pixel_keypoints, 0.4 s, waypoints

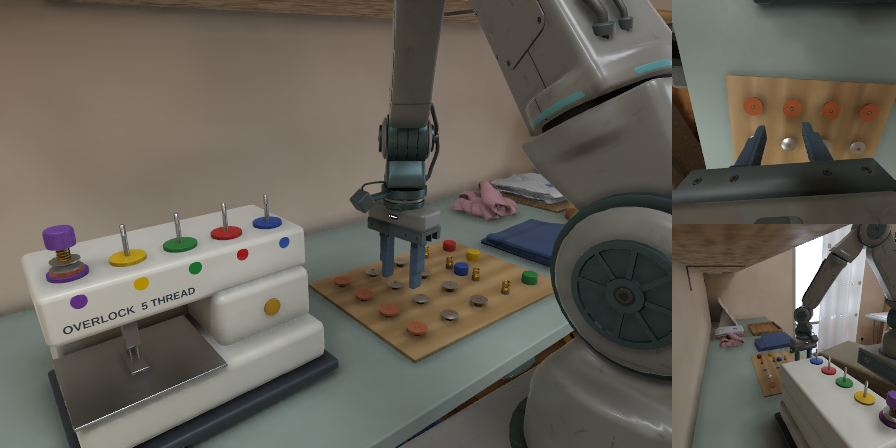R 107 83 745, 2 94 33, -68 -23 69, 47. Base. Camera 418, -2 -94 -34

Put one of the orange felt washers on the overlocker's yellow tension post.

R553483522566595519537575522 B500500500
